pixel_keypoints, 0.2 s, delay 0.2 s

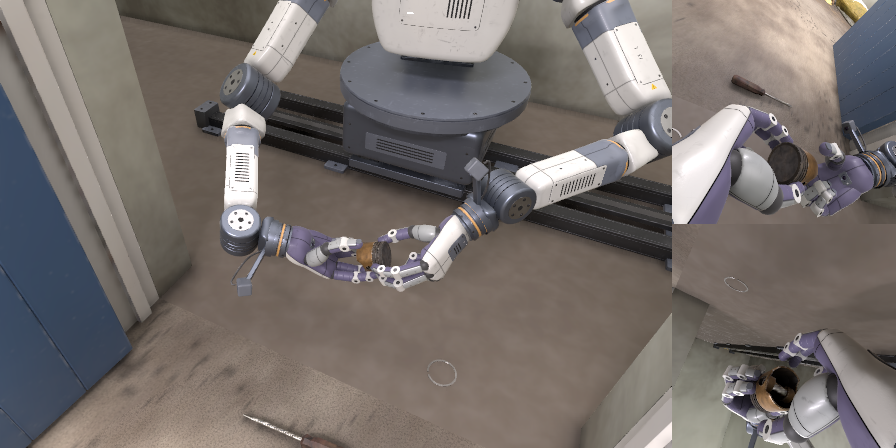R 50 58 800, 89 -12 -43, 42 54 73, 73, tips 15 3 124, 24 91 125, 6 91 125, -10 40 66, -21 40 59. L 79 53 786, -89 10 45, 17 -83 52, 41, tips 14 -18 124, 24 -74 125, 6 -75 125, -10 -42 56, -22 -42 51. Base. Camera 746, 1 -74 -67

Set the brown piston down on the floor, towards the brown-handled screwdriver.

R455553518503526522524564515t500500500i500501500m500500500r500500500l500499501 L617538500548527495544564505t503482496i499511498m500510497r500500500l500500500 B500500500
